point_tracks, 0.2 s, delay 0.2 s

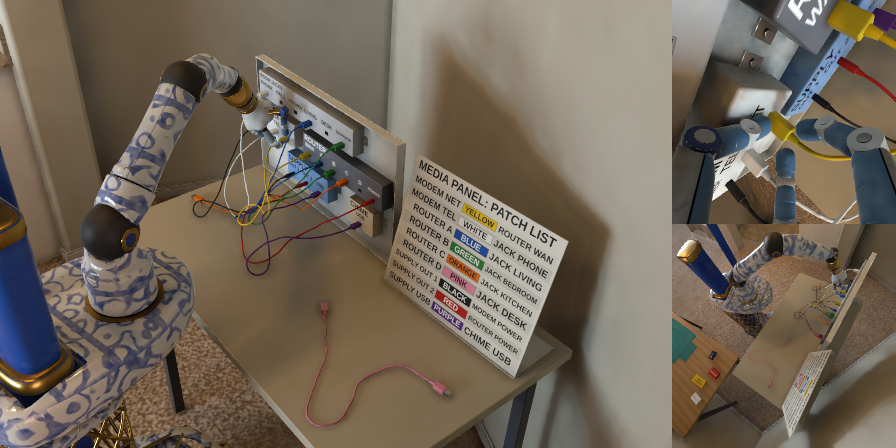R -155 -235 2066, 46 47 76, -65 75 -7, 24, tips 0 -21 147, 16 11 144, -16 11 143. Base. Camera 2030, 0 -80 -60
0: (254.4, 111.1, 1.975)
1: (283.3, 130.6, 2.067)
2: (272.6, 142.7, 2.064)
3: (0.000, -0.021, 0.147)
4: (0.016, 0.011, 0.144)
5: (-0.016, 0.011, 0.143)
base: (0.000, 0.000, 0.000)

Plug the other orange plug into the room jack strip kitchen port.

0: (230.0, 101.1, 1.902)
1: (259.3, 118.6, 2.001)
2: (250.0, 131.6, 1.997)
3: (0.000, -0.020, 0.147)
4: (0.016, 0.010, 0.145)
5: (-0.016, 0.010, 0.145)
